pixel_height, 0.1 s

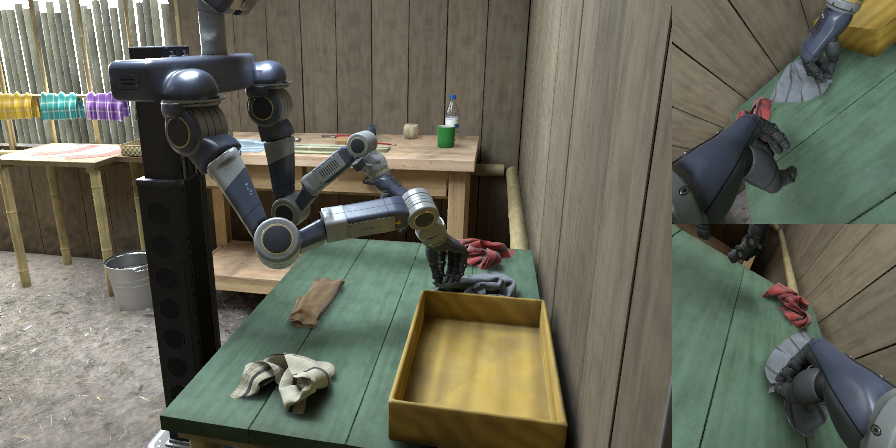R 232 540 1248, 3 100 3, 64 -4 76, 0, tips 14 38 125, 18 52 126, 4 50 125, -13 46 122, -28 49 109. L 144 477 1453, -9 100 -4, -93 -7 37, 28, tips 15 -25 124, 21 -68 125, 4 -68 125, -13 -69 122, -28 -71 109. Base. Camera 580, -1 30 95, 100 2 0

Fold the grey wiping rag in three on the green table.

R436276046500500500500t504528488i501483494m501493496l500500500 L394226102500500500499t500500501i500500500m500500500r500500500l500500500 B500500500
